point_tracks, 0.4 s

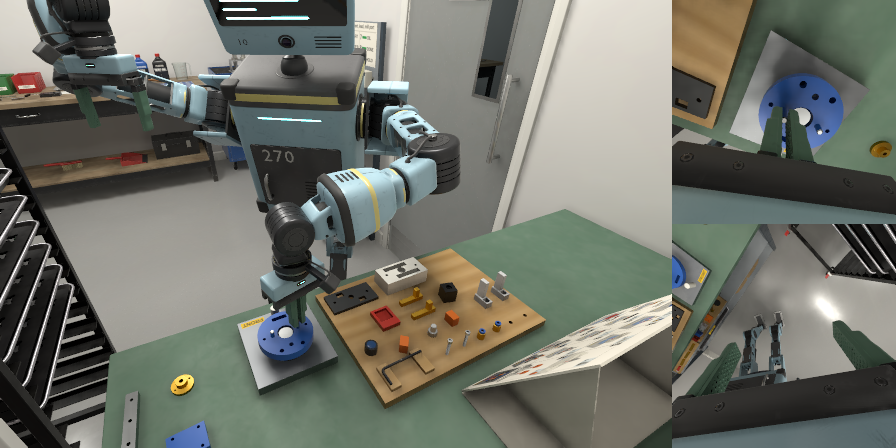R -427 -201 692, 0 85 53, -98 -10 17, 110. L -77 185 688, 0 85 52, -76 34 -55, 6. Base. Camera 603, 0 -85 -53
0: (97.0, 54.5, 0.628)
1: (148.3, 123.1, 0.681)
2: (90.5, 119.9, 0.702)
10: (292.0, 269.3, 0.625)
11: (290.5, 320.4, 0.680)
12: (301.5, 313.8, 0.695)
base: (0.000, 0.000, 0.000)

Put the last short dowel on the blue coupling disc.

10: (292.6, 273.0, 0.631)
11: (292.4, 322.6, 0.688)
12: (300.8, 317.4, 0.699)
